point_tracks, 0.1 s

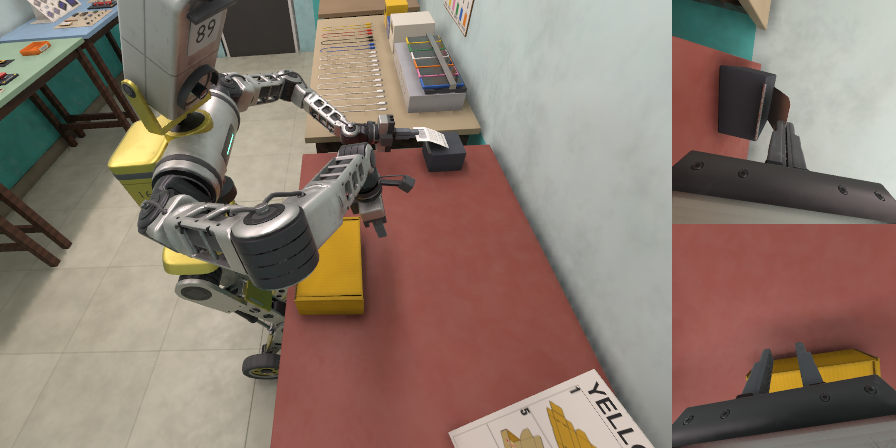R 106 4 753, 32 59 74, 4 77 -64, 32. L 253 -291 1022, 100 -2 1, 0 -64 -77, 0. Base. Camera 731, -7 -64 -77
0: (366.8, 190.8, 0.664)
1: (378.1, 216.4, 0.769)
2: (380.9, 233.3, 0.736)
10: (376.4, 133.0, 1.020)
11: (414.1, 129.8, 1.014)
12: (412.9, 135.2, 1.030)
base: (0.000, 0.000, 0.000)

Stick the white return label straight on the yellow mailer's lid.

0: (367.0, 190.9, 0.664)
1: (378.2, 216.5, 0.769)
2: (381.1, 233.3, 0.736)
10: (373.4, 125.5, 0.998)
11: (412.1, 122.2, 0.992)
12: (410.9, 127.8, 1.007)
